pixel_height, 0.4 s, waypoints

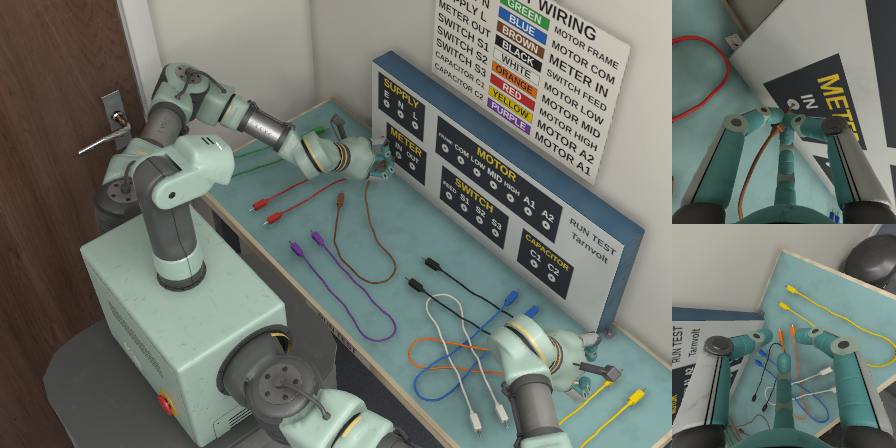R 350 1211 766, 54 77 35, -64 64 -43, 30, tips 0 -23 146, 20 11 146, -20 11 147. L 67 1339 1378, 65 57 51, 45 -82 35, 3, tips 0 6 142, 11 -2 144, -11 -2 144. Base. Camera 1411, -2 75 67, 100 3 0

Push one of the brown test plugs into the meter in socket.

R578366201500500500499t500500500i500500500m499500500 L391156072500500500522t500491495i462512466m539511466 B500500500
